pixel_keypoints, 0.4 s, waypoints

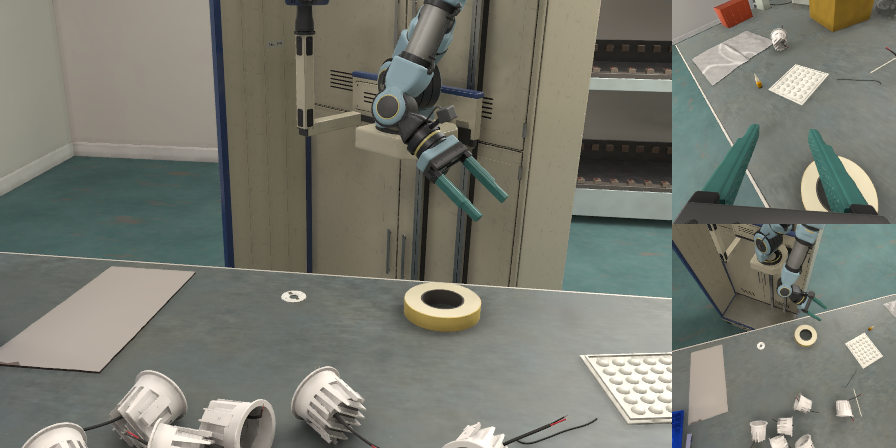R 262 -34 1208, 64 72 -27, -74 47 -48, 59. Camera 1370, 0 -93 -37

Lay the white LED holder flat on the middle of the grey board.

R564416496610495477567514498
